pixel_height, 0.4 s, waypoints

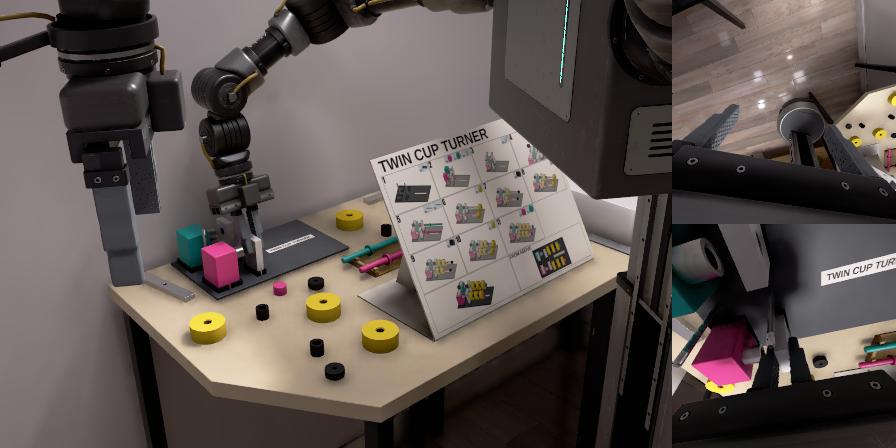R -176 605 1232, 19 95 -25, 79 0 62, 14. L -156 229 498, 0 100 0, -12 0 99, 110. Camera 668, -2 42 91, 100 4 0

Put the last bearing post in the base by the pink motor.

R252244063500500500510 L136229439
